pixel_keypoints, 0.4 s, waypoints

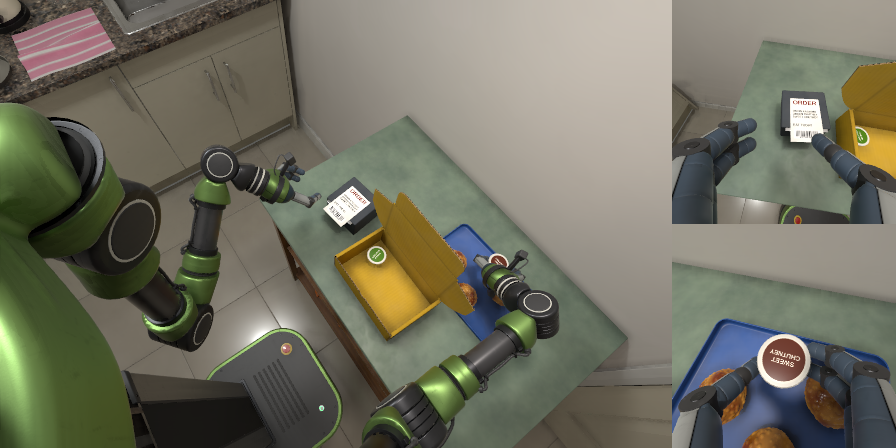R 427 110 944, 34 -17 93, 84 50 -21, 43, tips 0 -30 145, 12 33 147, -12 27 147. L -74 -96 890, 55 -10 83, 63 71 -33, 59, tips 0 39 145, 12 -37 147, -12 -38 147. Base. Camera 1830, 1 -43 -90

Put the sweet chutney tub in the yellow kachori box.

R672682377659634389675655393t500509498i500492499m500492498 L437442499480460498460425501t500500500i500500500m500500500 B500500500
